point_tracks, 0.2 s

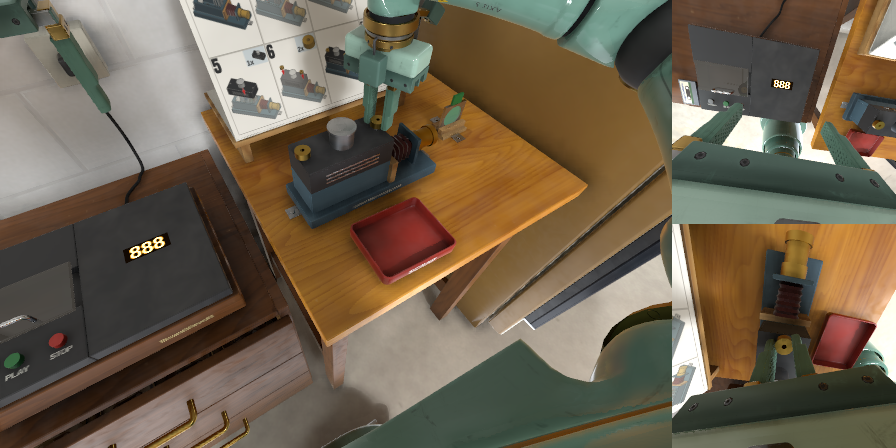R 69 -173 510, 0 59 81, 80 48 -35, 22. L -301 -110 312, 0 58 81, 89 -37 26, 110. Base. Camera 454, 0 -58 -81
0: (387.4, 38.2, 0.412)
1: (366.5, 112.0, 0.517)
2: (388.6, 121.5, 0.502)
10: (-105.6, -40.1, 0.215)
11: (103.0, 95.7, 0.329)
12: (-47.4, 131.4, 0.295)
base: (0.000, 0.000, 0.000)

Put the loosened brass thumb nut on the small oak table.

0: (386.9, 38.5, 0.411)
1: (370.1, 116.2, 0.510)
2: (382.4, 117.4, 0.508)
10: (-106.3, -40.0, 0.214)
11: (102.7, 95.8, 0.329)
12: (-47.8, 131.6, 0.295)
